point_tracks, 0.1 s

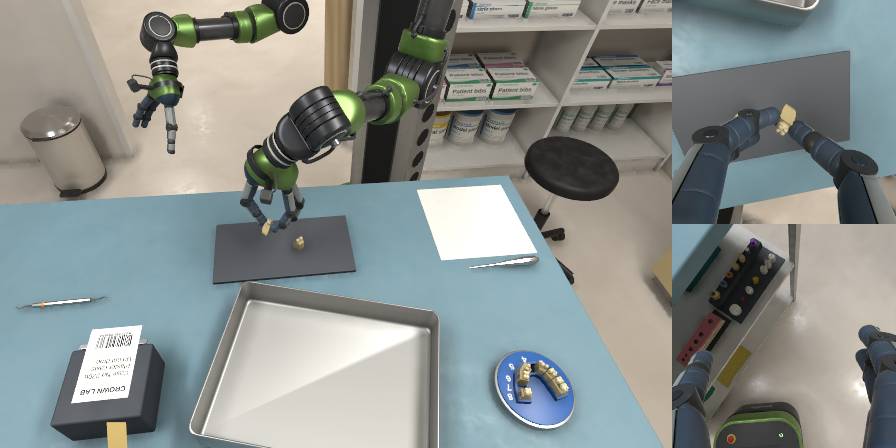R -449 -223 1065, -36 84 41, -71 -53 46, 126, tips 0 -75 146, 12 74 147, -12 74 147. L -125 -8 799, -14 73 67, -99 -17 -2, 16, tips 0 12 146, 12 -12 148, -12 -29 147. Base. Camera 703, 3 -66 -75
0: (164.0, 86.7, 1.016)
1: (170.2, 146.6, 1.031)
2: (139.6, 121.1, 1.098)
3: (0.000, -0.075, 0.146)
4: (0.012, 0.074, 0.147)
5: (-0.012, 0.074, 0.147)
10: (270.7, 165.8, 0.719)
11: (258.7, 216.9, 0.799)
12: (277.7, 220.1, 0.800)
13: (0.000, 0.012, 0.146)
14: (0.012, -0.012, 0.148)
15: (-0.012, -0.029, 0.147)
base: (0.000, 0.000, 0.000)

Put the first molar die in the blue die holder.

0: (164.0, 86.8, 1.016)
1: (170.1, 146.6, 1.031)
2: (139.6, 121.2, 1.098)
10: (282.5, 174.1, 0.699)
11: (272.9, 229.4, 0.773)
12: (283.9, 232.5, 0.770)
13: (0.000, 0.008, 0.145)
14: (0.012, -0.004, 0.145)
